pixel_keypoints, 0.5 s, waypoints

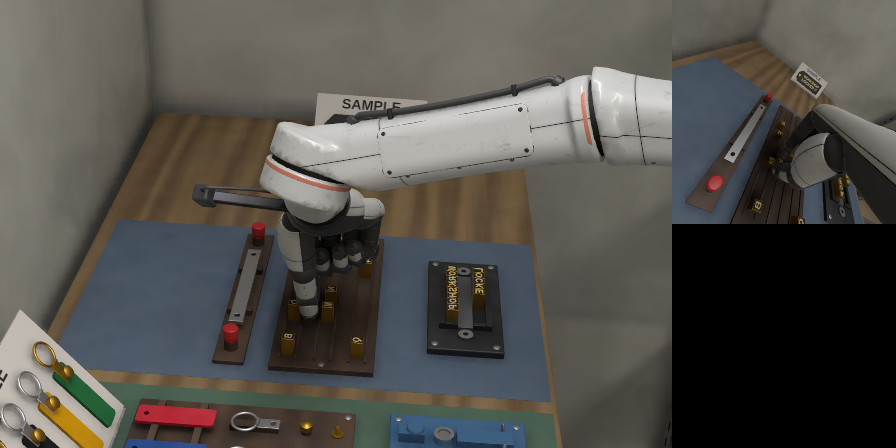R -30 86 1341, -2 84 54, 15 -53 83, 0, tips 21 51 178, 22 81 179, 9 62 106, -14 57 94, -30 55 84. Base. Camera 799, 3 -86 -51

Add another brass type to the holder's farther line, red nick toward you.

R477461494475596494478582494t501513495i502488495m500500493r500500494l502502494
